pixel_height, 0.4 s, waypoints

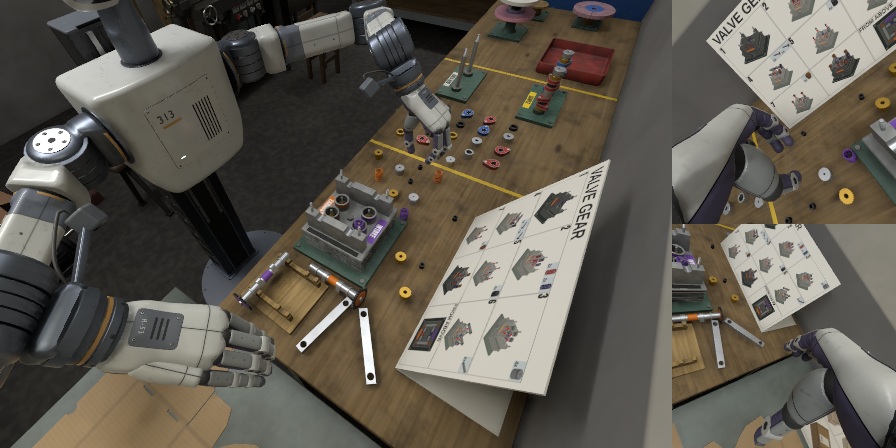R -170 405 112, 0 100 0, 100 0 6, 96, tips 15 -12 123, 21 106 124, 4 106 125, -13 107 122, -28 104 102. L 159 483 546, 0 100 0, -80 0 60, 31, tips 15 -24 125, 24 -70 125, 6 -70 125, -10 -40 66, -21 -39 60. Camera 657, -5 80 60, 100 6 0

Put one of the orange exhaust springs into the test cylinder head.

R219349252t500500500i500500500r500500500l500500500 L441161068500500500499t500500500i500500500m500500500r500500500l500500500
